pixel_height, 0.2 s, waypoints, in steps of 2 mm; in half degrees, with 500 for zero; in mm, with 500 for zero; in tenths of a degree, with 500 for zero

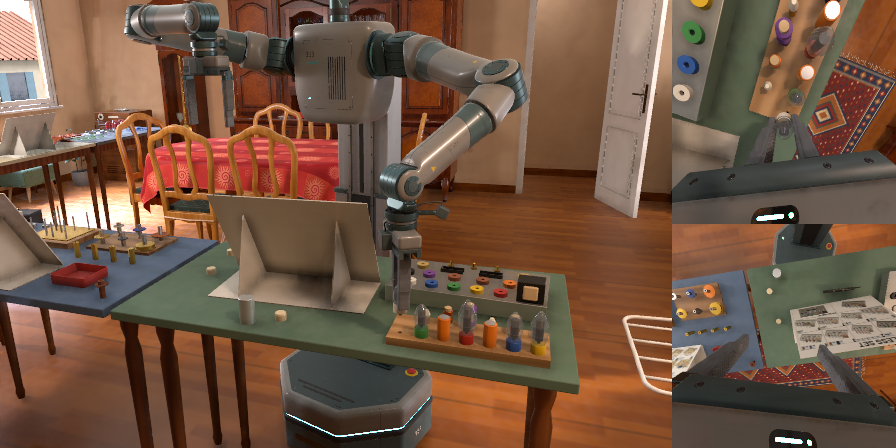R -337 159 1480, 0 100 0, 81 0 -58, 128. L 128 504 1075, 1 100 0, 16 0 -99, 29. Base. Camera 1394, -1 29 96, 100 2 0

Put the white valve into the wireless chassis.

R210120618500500500500 L403275463501515500471 B500500500
